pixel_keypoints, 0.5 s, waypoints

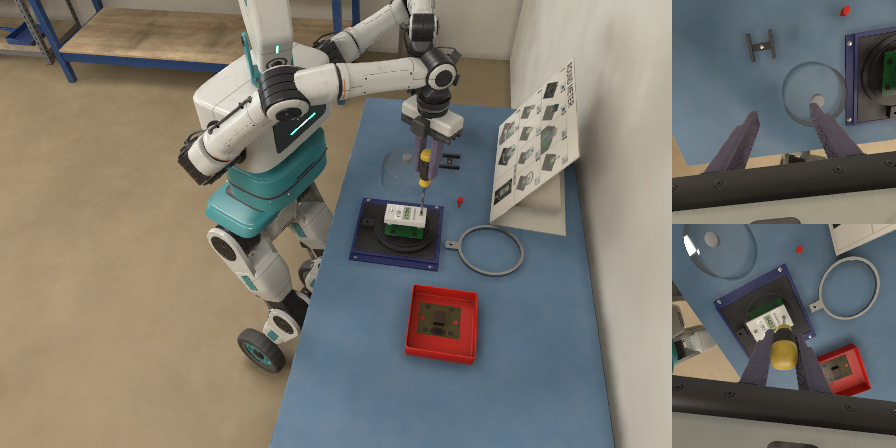R 208 -127 1202, 5 67 74, 70 51 -50, 29. L 218 -291 1419, 5 67 74, -20 74 -64, 73. Base. Camera 1057, -5 -66 -75

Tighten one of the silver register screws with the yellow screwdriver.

R593353496585413490593417504 L581282500
